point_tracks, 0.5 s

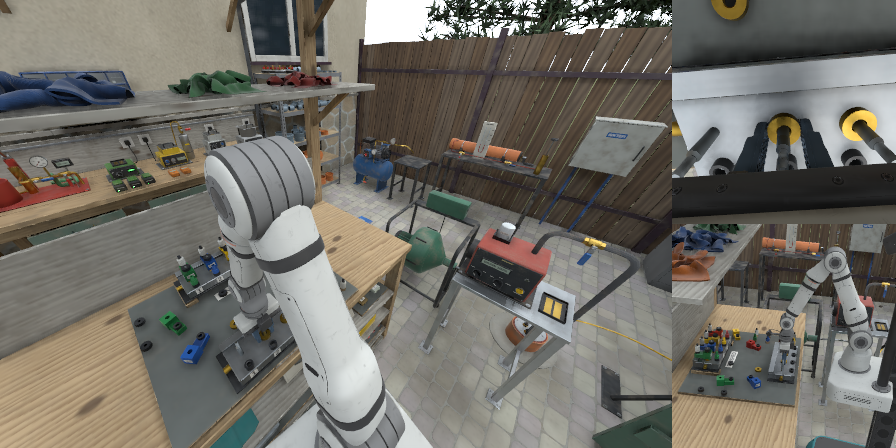R -215 328 677, 0 81 58, 69 -42 59, 32. Base. Camera 728, 0 -81 -58
0: (255.1, 308.2, 0.608)
1: (255.5, 338.2, 0.662)
2: (270.8, 325.9, 0.693)
base: (0.000, 0.000, 0.000)

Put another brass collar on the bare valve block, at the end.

0: (254.0, 305.4, 0.600)
1: (252.9, 337.2, 0.652)
2: (271.4, 322.5, 0.689)
